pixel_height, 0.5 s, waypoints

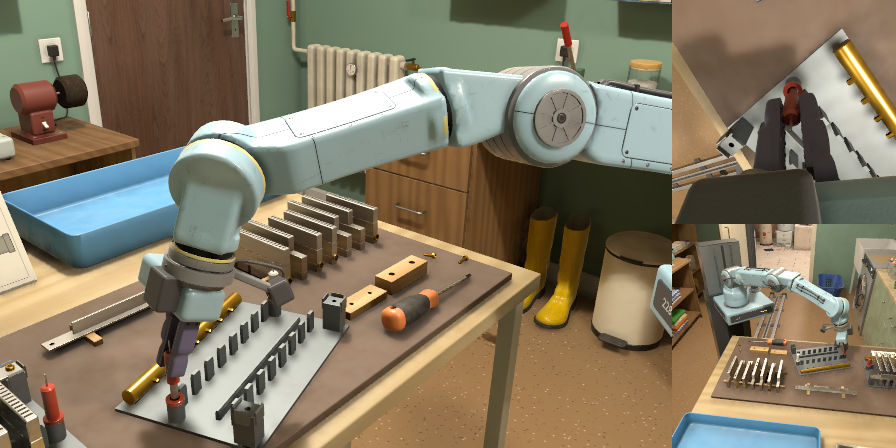R -157 387 551, -27 94 -21, -62 0 78, 11. Base. Camera 476, 0 40 92, 100 -1 0

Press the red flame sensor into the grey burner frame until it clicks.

R176385060500500500489 B500500500
